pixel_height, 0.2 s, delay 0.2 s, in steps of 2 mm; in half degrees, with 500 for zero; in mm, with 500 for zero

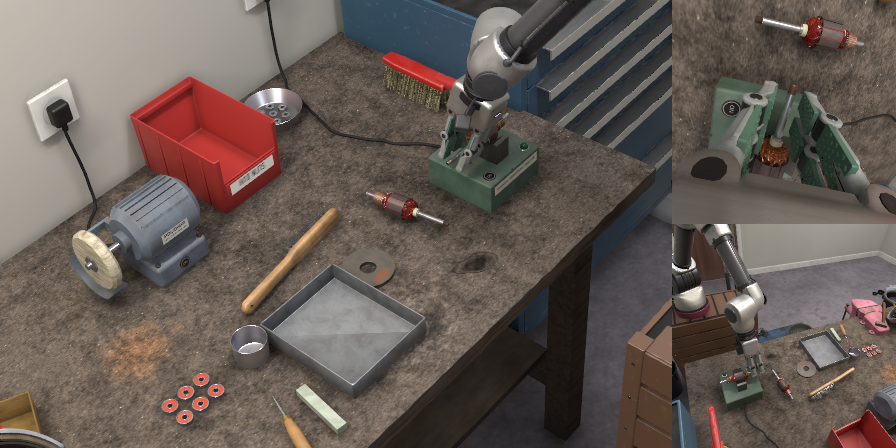R 83 1217 1473, -26 96 12, -70 -27 66, 26. Camera 2127, -7 68 73, 99 11 0

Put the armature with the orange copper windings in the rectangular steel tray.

R460150455500500500474
